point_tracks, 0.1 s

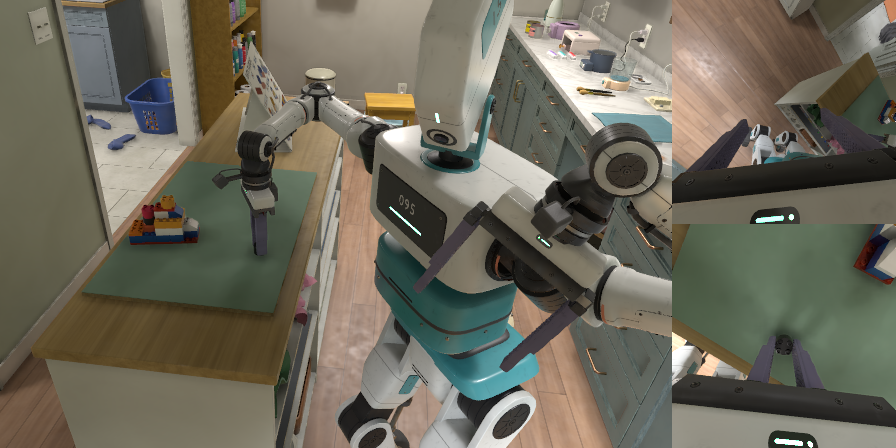R -184 51 1284, -3 84 53, -37 -51 78, 29. L 162 119 663, -47 71 53, -72 -65 24, 128. Base. Camera 770, 4 -84 -53
0: (256.5, 201.2, 1.220)
1: (261.4, 249.9, 1.265)
2: (256.2, 238.9, 1.303)
10: (528.8, 253.5, 0.600)
11: (420.4, 278.6, 0.681)
12: (512.8, 361.5, 0.645)
base: (0.000, 0.000, 0.000)

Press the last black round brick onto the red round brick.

0: (255.6, 193.4, 1.209)
1: (260.1, 241.7, 1.258)
2: (255.8, 233.0, 1.289)
